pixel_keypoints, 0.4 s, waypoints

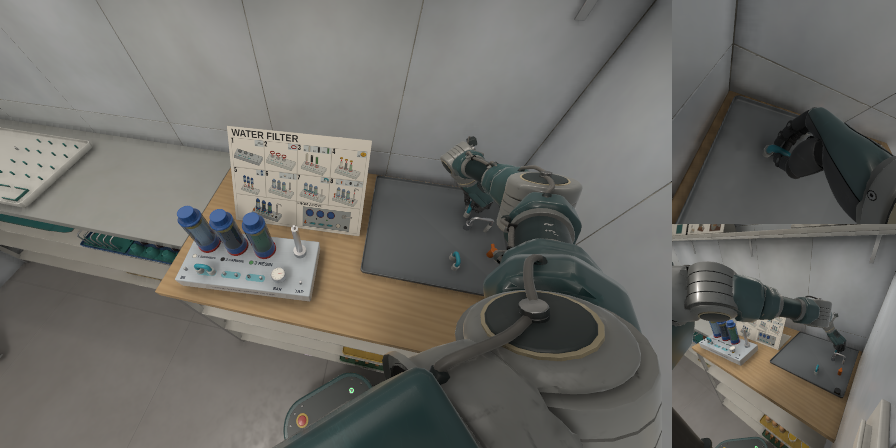R 449 -66 869, 9 43 90, 89 37 -27, 7, tips 15 34 124, 24 57 125, 6 56 125, -9 40 63, -21 39 58. Base. Head -27 56. Camera 738, 0 -56 -83

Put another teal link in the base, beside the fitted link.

R662408406641444417646446420t501513496i498493498m500494497r499500495l500500496 B500500500 E500500
